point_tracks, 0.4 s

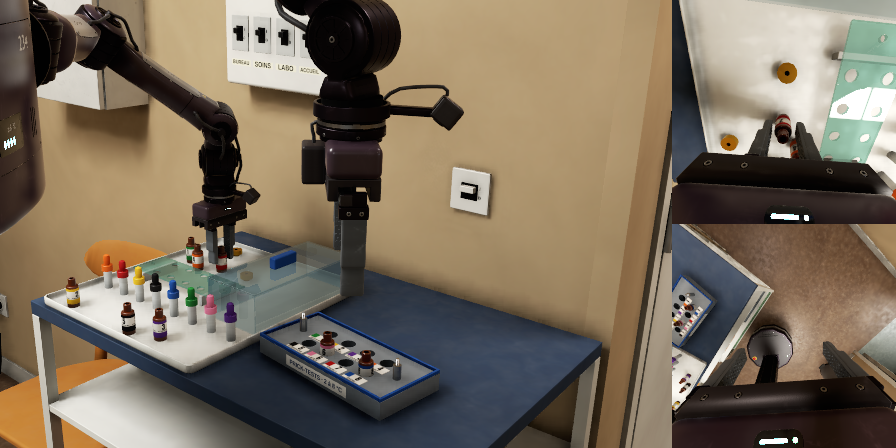R 11 33 748, -2 95 31, 5 31 -95, 110. L -241 65 1631, -2 95 31, -63 23 -74, 33. Base. Camera 620, 2 -95 -31
0: (350.1, 134.5, 0.710)
1: (342.4, 235.2, 0.809)
2: (351.4, 283.5, 0.686)
10: (218.5, 199.2, 1.594)
11: (210.6, 257.4, 1.612)
12: (229.3, 250.9, 1.651)
base: (0.000, 0.000, 0.000)

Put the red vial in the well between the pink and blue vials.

0: (349.9, 134.4, 0.710)
1: (342.3, 235.1, 0.809)
2: (351.3, 283.4, 0.686)
10: (218.5, 198.9, 1.594)
11: (216.5, 254.9, 1.624)
12: (223.5, 252.5, 1.639)
